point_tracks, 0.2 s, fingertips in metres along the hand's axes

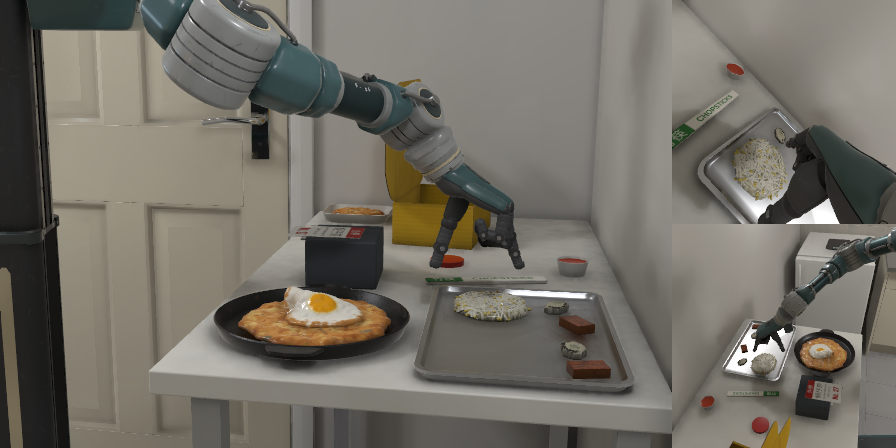R 196 49 1197, -1 98 20, 100 0 4, 70, tips 15 -12 123, 15 101 125, 6 44 74, -10 40 66, -21 39 60. Base. Camera 369, 0 -98 -20
0: (482.7, 171.7, 1.173)
1: (446.0, 258.9, 1.196)
2: (511.2, 259.1, 1.199)
3 thumb: (0.015, -0.012, 0.123)
4 index: (0.015, 0.101, 0.125)
5 middle: (0.006, 0.044, 0.074)
6 ring: (-0.010, 0.040, 0.066)
7 little: (-0.021, 0.039, 0.060)
base: (0.000, 0.000, 0.000)

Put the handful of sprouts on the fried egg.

0: (489.4, 172.0, 1.176)
1: (453.2, 259.3, 1.198)
2: (518.6, 259.1, 1.201)
4 index: (0.015, 0.106, 0.123)
